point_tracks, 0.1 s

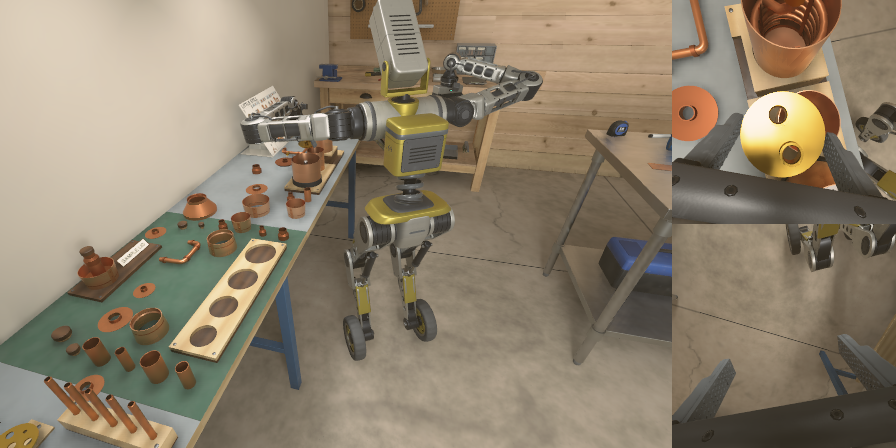R 459 -465 1437, 2 82 57, -96 17 -22, 110. L -135 -379 1556, 28 56 78, 76 37 -54, 85. Base. Camera 720, -2 -82 -57
0: (447.4, 84.4, 1.369)
1: (456.0, 112.6, 1.451)
2: (428.9, 115.6, 1.423)
10: (296.2, 120.3, 1.463)
11: (314.1, 143.7, 1.528)
12: (297.9, 138.4, 1.585)
base: (0.000, 0.000, 0.000)

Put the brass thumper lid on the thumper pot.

0: (447.4, 84.4, 1.369)
1: (456.0, 112.6, 1.451)
2: (428.8, 115.6, 1.423)
10: (302.6, 122.8, 1.468)
11: (319.2, 146.0, 1.533)
12: (306.1, 141.0, 1.585)
